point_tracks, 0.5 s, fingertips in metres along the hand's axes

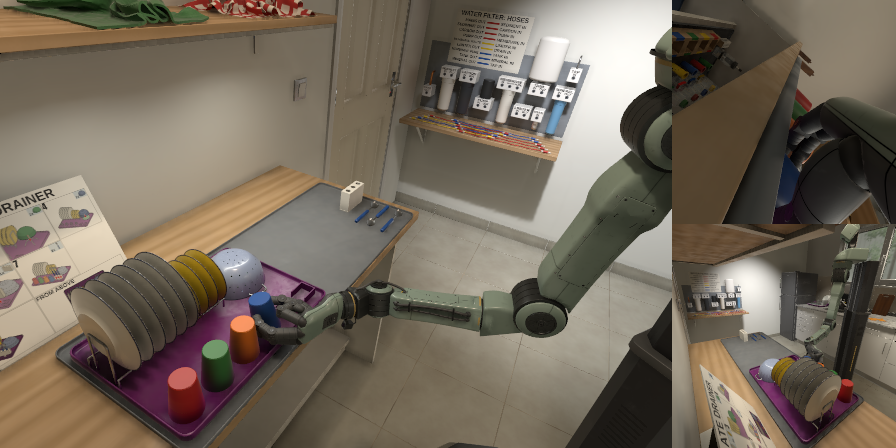R -154 197 919, -96 -25 14, -25 48 -84, 55, tips 19 18 148, 31 93 150, 9 90 150, -14 51 68. Base. Camera 726, 9 -85 -52
0: (317.0, 327.0, 0.902)
1: (272.0, 300.8, 0.951)
2: (258.7, 323.3, 0.888)
3 thumb: (0.019, 0.018, 0.148)
4 index: (0.031, 0.093, 0.150)
5 middle: (0.009, 0.090, 0.150)
6 ring: (-0.014, 0.051, 0.068)
base: (0.000, 0.000, 0.000)

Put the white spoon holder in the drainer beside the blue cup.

0: (323.3, 327.8, 0.899)
1: (277.9, 301.2, 0.949)
2: (264.7, 324.4, 0.885)
4 index: (0.031, 0.094, 0.150)
5 middle: (0.009, 0.094, 0.150)
6 ring: (-0.014, 0.051, 0.070)
